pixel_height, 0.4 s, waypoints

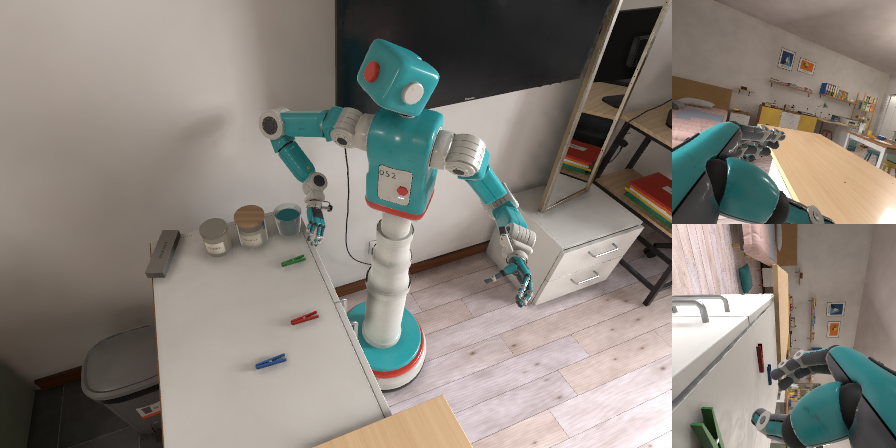R -72 831 783, -37 77 -52, 48 -33 -82, 24, tips 9 14 82, 16 48 83, 4 47 83, -6 27 44, -14 26 39. L 340 683 503, -79 23 -57, -50 30 81, 63, tips 10 8 81, 14 -69 82, 3 -70 83, -8 -70 80, -19 -69 68. Camera 899, 0 70 71, 100 1 0

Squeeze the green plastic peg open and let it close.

R302248040546504477501t500499500m500499500r500500499l500500500 L502288216500500500500
